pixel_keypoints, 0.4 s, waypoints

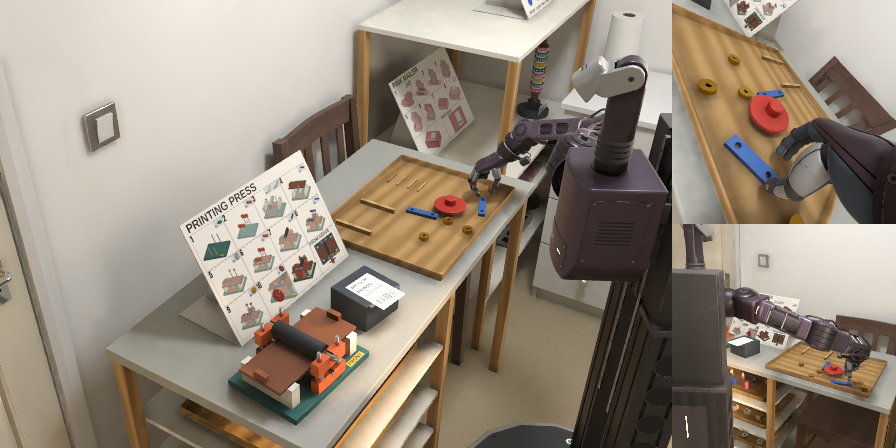R 419 -97 2157, -1 85 53, -99 -6 8, 31, tips 12 18 105, 20 61 106, 5 61 106, -9 34 55, -18 33 50. Base. Camera 1153, 0 -84 -55

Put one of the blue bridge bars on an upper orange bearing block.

R651391498654447500639446499t500501499i500500500m500500500r500500500l500500500 B500500500
